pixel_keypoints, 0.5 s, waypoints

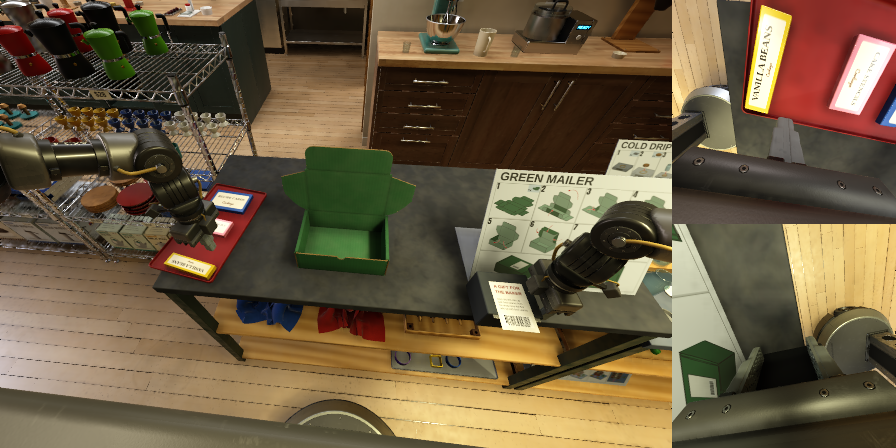R 473 197 656, 0 65 76, -10 76 -64, 60. L -336 58 716, 0 65 76, 26 -74 62, 0. Base. Camera 657, 0 -64 -76

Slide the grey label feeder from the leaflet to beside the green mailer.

R687577510656592506666635514 L355486500375526500371535500 B500500500
